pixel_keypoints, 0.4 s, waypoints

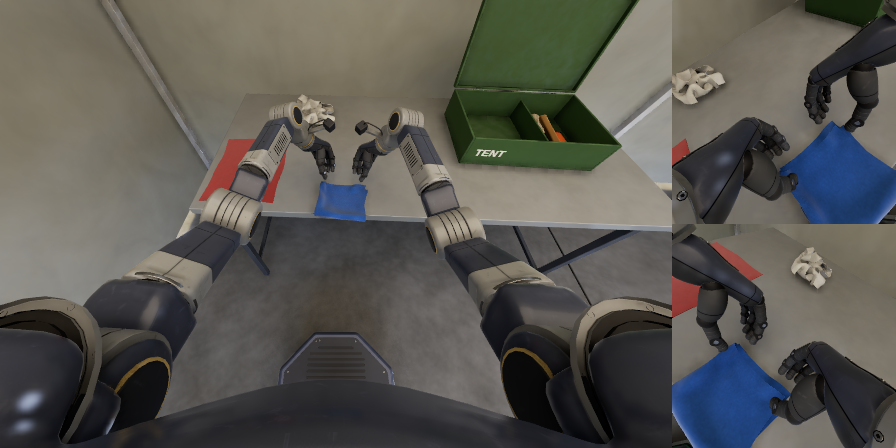R 79 -170 764, -25 76 60, -26 -65 72, 36, tips 15 22 124, 21 72 125, 4 72 125, -13 73 122, -28 74 109. L -28 -179 768, 22 78 58, -35 62 -70, 35, tips 15 -22 124, 21 -72 125, 4 -72 125, -13 -73 122, -27 -75 110. Base. Head 0 57. Camera 622, 0 -54 -84

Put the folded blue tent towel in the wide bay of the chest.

R528381444523438478516420477t500498500i500502500m500501500r500501500l500502500 L477370467482429478490414484t500500500i500500500m500500500r500500500l500500500 B500500500 E501500
